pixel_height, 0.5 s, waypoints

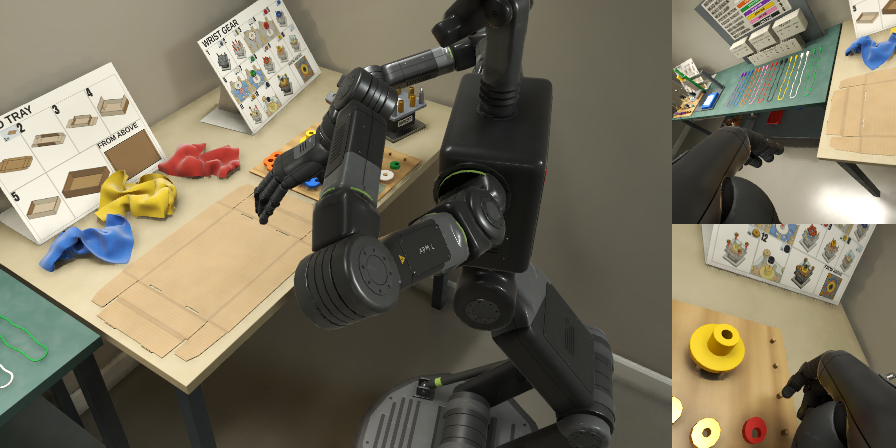R 8 1002 1598, 0 100 0, -39 0 92, 37, tips 15 11 124, 15 82 125, 6 43 74, -10 40 66, -21 39 60. L -78 682 870, 0 100 -1, 100 0 7, 96, tips 15 12 123, 21 -106 124, 4 -106 125, -13 -107 122, -28 -104 102. Base. Camera 1069, -2 64 77, 100 3 0

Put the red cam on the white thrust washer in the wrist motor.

R349136052500500500499t500503500i500498500m500500500r500500499l500500500 L300205387500500500500 B500500500
